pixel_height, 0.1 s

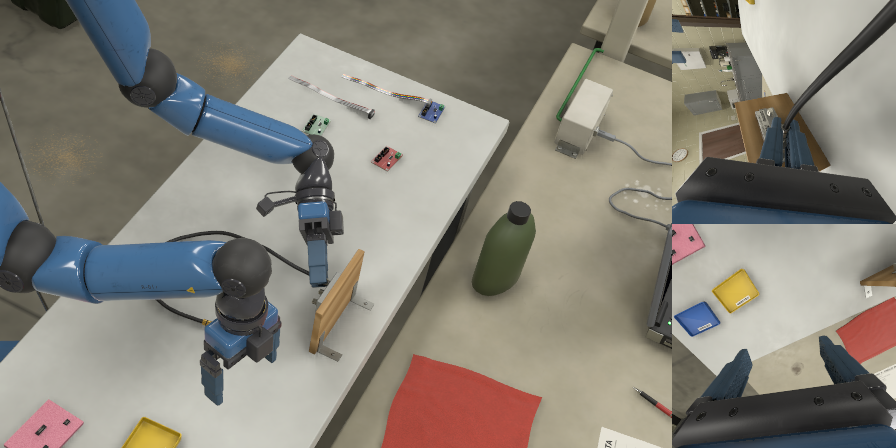R 28 1311 911, 6 100 -2, 68 -2 73, 94. L 152 1457 1215, 10 41 -90, 22 88 43, 11. Base. Camera 1517, 9 73 68, 99 -12 0

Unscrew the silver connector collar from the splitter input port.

R240371206 L318277060491500505515 B500500500
